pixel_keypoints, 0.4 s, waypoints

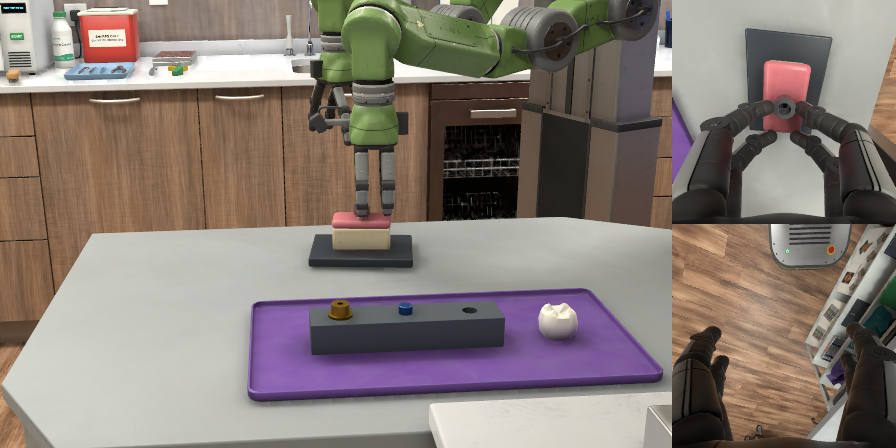R 4 -177 1645, 2 95 31, 46 27 -85, 126, tips 18 -74 147, 18 74 147, -18 74 147, -18 -74 147. L 56 -30 1275, 2 95 31, 0 -31 95, 20, tips 18 18 147, 18 -18 147, -18 -15 146, -18 15 147. Base. Camera 449, -1 -95 -31

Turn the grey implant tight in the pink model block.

R500264500484349500520370500 L533351491538469483529475500t500480492i500526489m500521490r500479490 B501500500
